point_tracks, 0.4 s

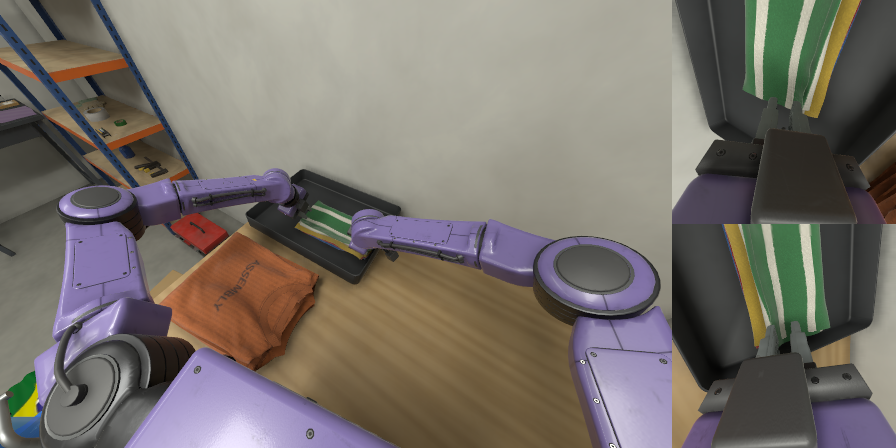R 80 51 717, 3 19 98, 47 -87 15, 21. L -110 -43 801, 25 29 92, -47 87 -15, 20. Base. Head 22 48. Camera 1446, 0 -67 -74
0: (363.9, 233.8, 0.599)
1: (357.2, 244.7, 0.714)
2: (363.0, 233.4, 0.720)
10: (289.3, 197.7, 0.690)
11: (301.4, 215.9, 0.798)
12: (306.9, 206.2, 0.804)
base: (0.000, 0.000, 0.000)
head: (0.383, 0.838)

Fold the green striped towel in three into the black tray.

0: (360.5, 235.6, 0.576)
1: (354.2, 246.5, 0.691)
2: (360.2, 234.9, 0.697)
10: (283.9, 198.0, 0.667)
11: (297.0, 216.8, 0.774)
12: (302.7, 206.9, 0.780)
